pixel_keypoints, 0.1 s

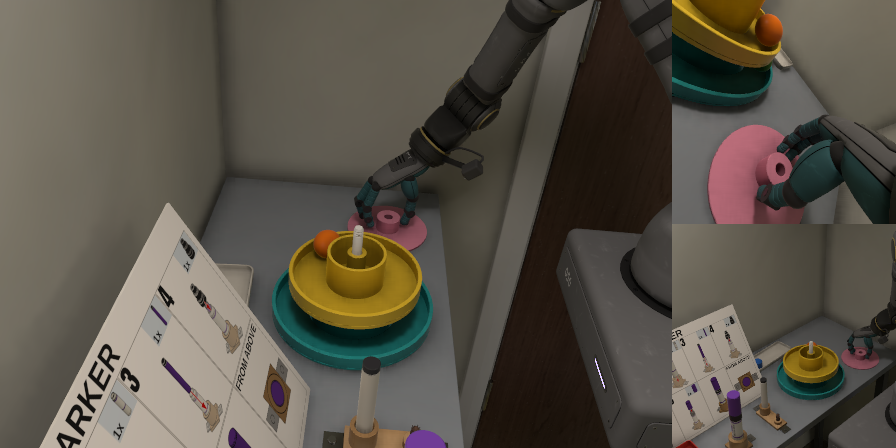R 79 -8 1002, -5 81 58, -99 2 -11, 41, tips 12 13 105, 17 66 106, 3 66 105. Base. Camera 593, 5 -81 -58

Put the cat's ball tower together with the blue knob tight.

R558391501566491501533493501t500504500i500495500m500495500 B500500500
